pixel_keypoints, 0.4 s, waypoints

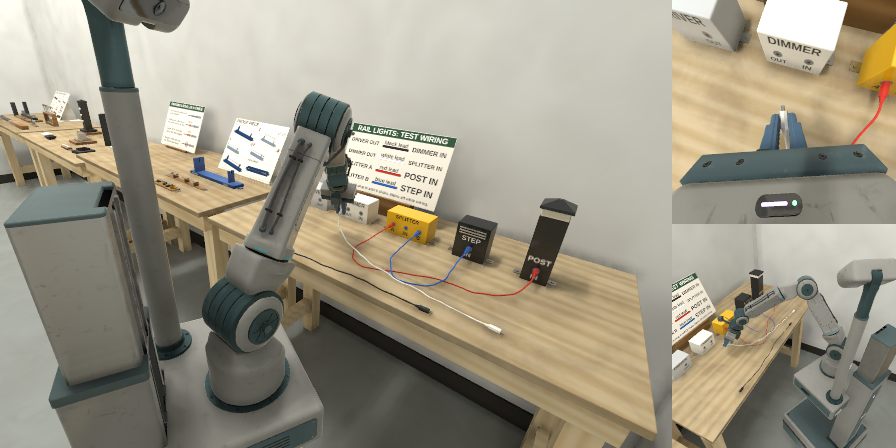R 18 -49 1168, 9 60 79, 96 16 -23, 12. Base. Camera 519, 5 -91 -41

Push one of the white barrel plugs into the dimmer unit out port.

R495442568502475557505477555 B500500500
